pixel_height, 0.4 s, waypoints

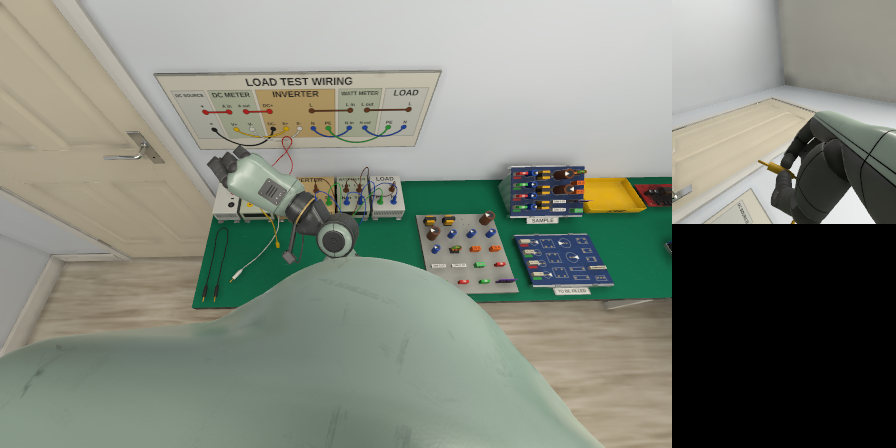R -213 414 359, -61 30 73, -54 -84 -11, 0, tips 22 43 128, 25 65 131, 8 54 75, -14 52 67. Base. Head 15 61. Camera 884, 0 88 48, 100 0 0

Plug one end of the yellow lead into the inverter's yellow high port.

R248168410500522476500t502515492i503484490m500500500r500500500 B500500500 E501500
